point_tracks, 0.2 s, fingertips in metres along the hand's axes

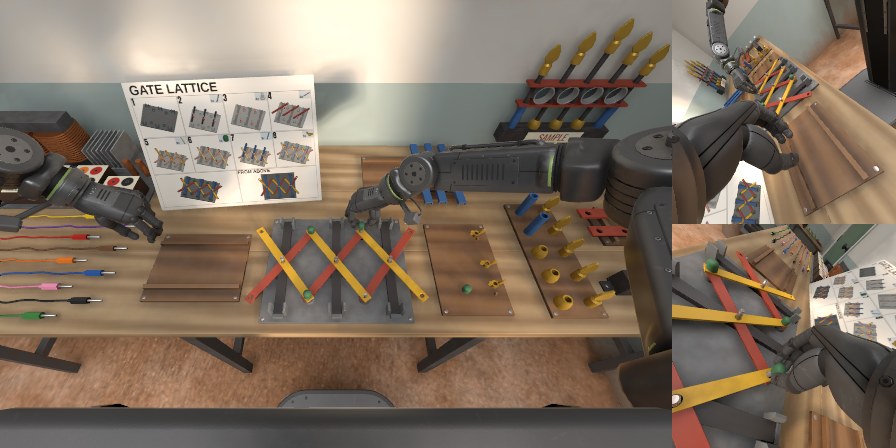R 61 0 664, 0 57 82, -98 -14 10, 9, tips 12 28 104, 20 50 105, 4 51 105, -9 35 47, -18 35 43. L -362 21 533, 0 57 82, -100 0 0, 20, tips 13 -23 104, 20 -56 105, 6 -56 105, -8 -34 56, -18 -33 50. Base. Head 0 55. Camera 600, 0 -57 -82
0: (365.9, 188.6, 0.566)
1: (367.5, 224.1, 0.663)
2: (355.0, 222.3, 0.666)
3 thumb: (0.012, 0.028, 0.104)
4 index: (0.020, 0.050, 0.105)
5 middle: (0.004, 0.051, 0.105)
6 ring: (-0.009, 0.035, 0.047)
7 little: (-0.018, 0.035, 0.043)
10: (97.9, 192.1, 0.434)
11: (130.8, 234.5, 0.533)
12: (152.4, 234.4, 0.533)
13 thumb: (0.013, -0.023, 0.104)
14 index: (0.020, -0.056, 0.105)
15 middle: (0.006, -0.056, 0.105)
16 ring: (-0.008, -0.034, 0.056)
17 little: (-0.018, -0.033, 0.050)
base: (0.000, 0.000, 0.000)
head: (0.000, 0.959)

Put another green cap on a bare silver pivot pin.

0: (365.9, 191.2, 0.569)
1: (365.4, 225.9, 0.667)
2: (356.9, 224.6, 0.669)
3 thumb: (0.013, 0.040, 0.100)
4 index: (0.019, 0.043, 0.103)
5 middle: (0.004, 0.045, 0.102)
6 ring: (-0.009, 0.036, 0.047)
10: (98.0, 192.1, 0.434)
11: (130.7, 234.4, 0.533)
12: (152.4, 234.4, 0.533)
17 little: (-0.017, -0.033, 0.050)
